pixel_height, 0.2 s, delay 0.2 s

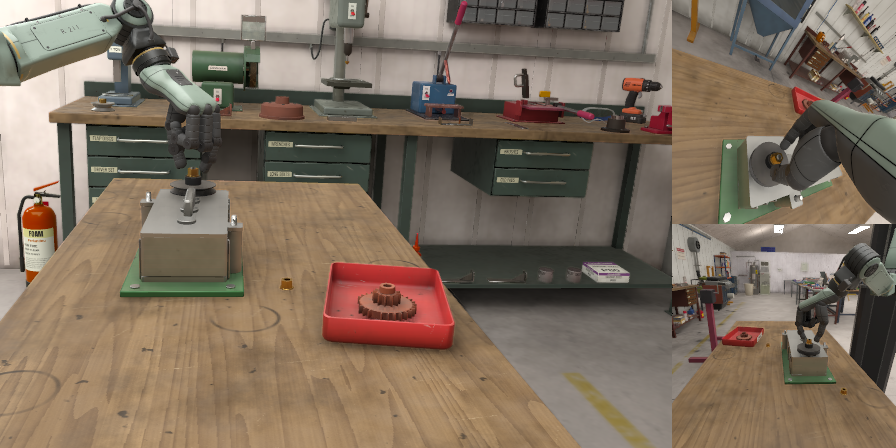R -238 220 1173, 0 100 0, 89 0 -46, 16, tips 19 31 149, 20 81 150, 8 53 89, -13 48 80. Base. Camera 364, 1 26 96, 100 -6 0

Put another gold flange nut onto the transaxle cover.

R183138179500477500501t500500500i500500500m500500500r500500500 B500500500
